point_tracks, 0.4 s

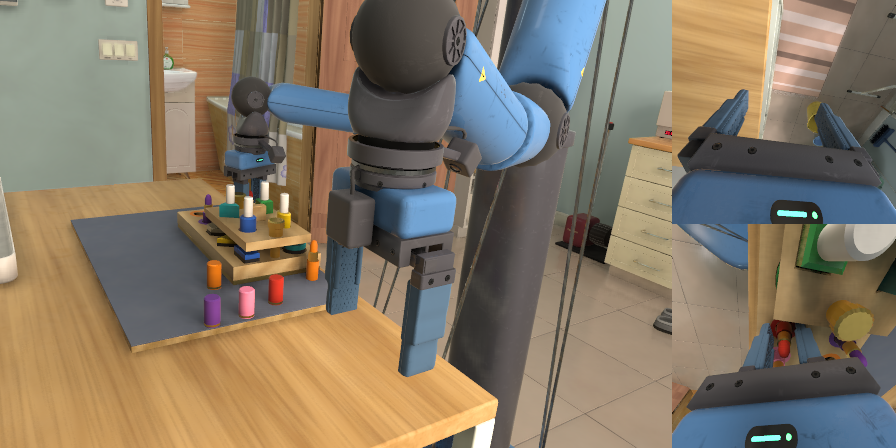R -173 -28 1129, -7 94 32, -62 21 -76, 32. L 33 82 459, -7 94 32, 53 31 -79, 94. Base. Camera 409, 7 -94 -32
0: (249.8, 150.3, 1.090)
1: (258.1, 206.7, 1.149)
2: (239.0, 211.8, 1.109)
10: (390.7, 181.4, 0.420)
11: (421.0, 358.7, 0.414)
12: (338.6, 295.1, 0.504)
base: (0.000, 0.000, 0.000)

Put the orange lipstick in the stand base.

0: (250.9, 125.3, 1.073)
1: (259.2, 183.9, 1.131)
2: (239.8, 188.2, 1.092)
10: (390.8, 181.3, 0.420)
11: (421.1, 358.6, 0.414)
12: (338.6, 295.1, 0.504)
